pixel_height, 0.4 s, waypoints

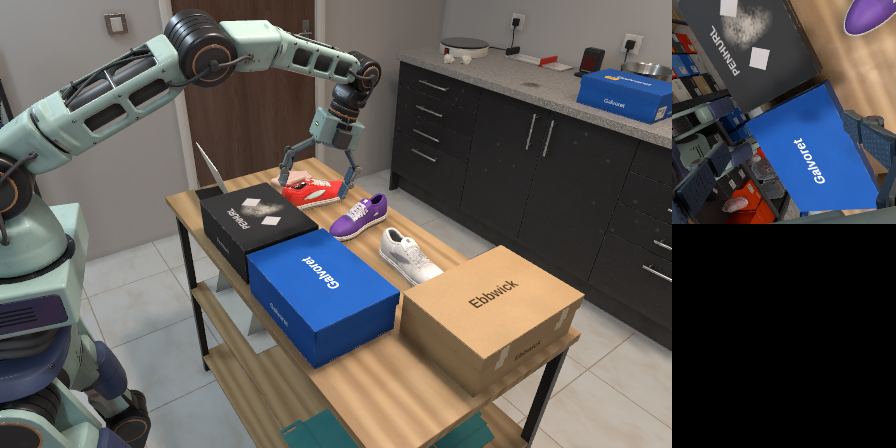R -45 527 972, -35 93 -12, 87 37 31, 138. Base. Camera 762, 1 53 84, 100 -2 0

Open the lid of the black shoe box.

R311189235500500499500 B499524610
